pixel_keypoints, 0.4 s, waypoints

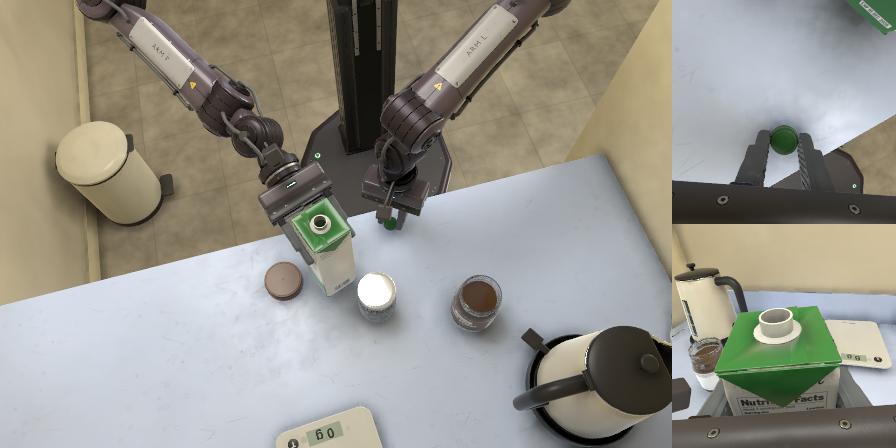R -12 32 863, 55 83 -13, -83 53 -17, 66. L 106 -8 1064, 1 55 84, -92 -32 22, 26. Camera 1001, -7 -41 -91

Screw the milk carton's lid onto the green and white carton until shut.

R450434498513507498469548499 L561395410545456419565465419
